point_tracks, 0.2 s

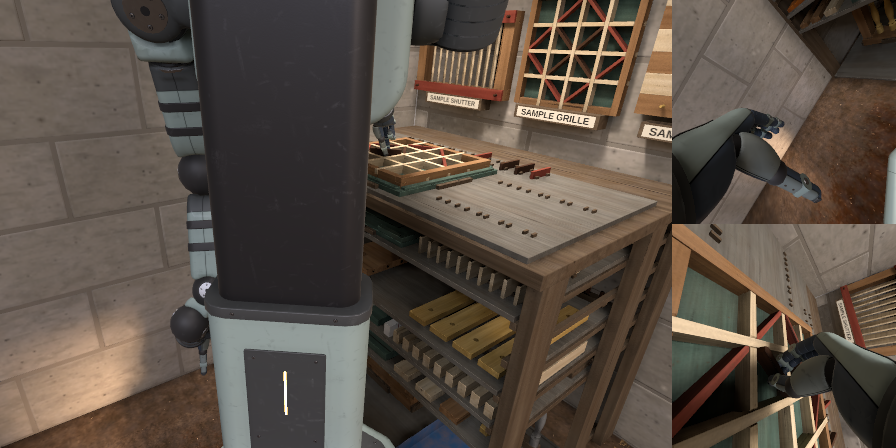R 132 -195 1124, 22 88 41, 17 -45 88, 2, tips 12 32 104, 19 46 105, 6 46 104, -8 36 47. L -305 296 954, -5 89 46, 35 45 -82, 81, tips 13 10 103, 18 -89 104, 3 -89 105, -11 -90 102. Base. Camera 1150, 3 -92 -40
0: (376.3, 105.1, 1.075)
1: (384.1, 151.2, 1.115)
2: (384.6, 148.8, 1.133)
3: (0.012, 0.032, 0.104)
4: (0.019, 0.046, 0.105)
5: (0.006, 0.046, 0.104)
6: (-0.008, 0.036, 0.047)
10: (195.4, 311.8, 0.899)
11: (202.8, 369.7, 0.913)
12: (198.9, 338.4, 0.996)
13: (0.013, 0.010, 0.103)
14: (0.018, -0.089, 0.104)
15: (0.003, -0.089, 0.105)
16: (-0.011, -0.090, 0.102)
base: (0.000, 0.000, 0.000)

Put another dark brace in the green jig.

0: (376.0, 110.3, 1.081)
1: (383.2, 156.0, 1.121)
2: (383.6, 153.8, 1.139)
3: (0.018, 0.070, 0.081)
4: (0.016, 0.027, 0.095)
5: (0.004, 0.030, 0.095)
10: (195.4, 311.7, 0.899)
11: (202.8, 369.6, 0.914)
12: (198.9, 338.4, 0.996)
